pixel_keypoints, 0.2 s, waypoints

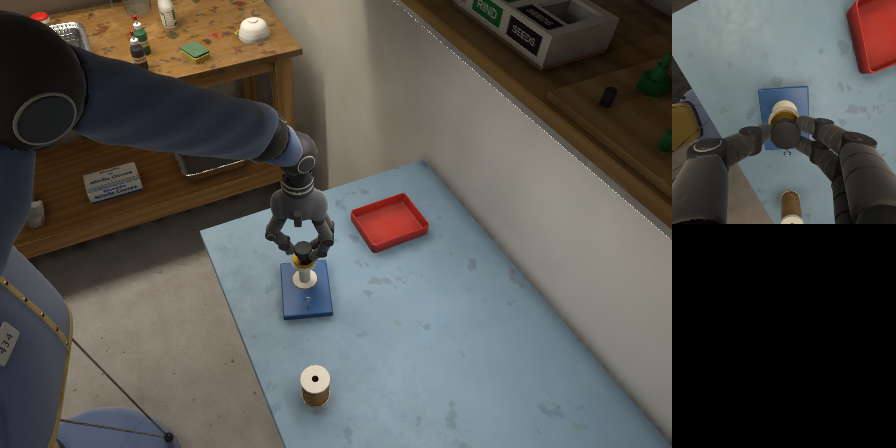R -73 50 1140, 0 66 75, 100 1 0, 28, tips 0 -26 176, 15 24 178, -15 25 178. Base. Camera 1017, 1 -67 -74

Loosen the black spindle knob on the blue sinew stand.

R463474499452531500478531500t500498500i500502500m500502500 B500500500
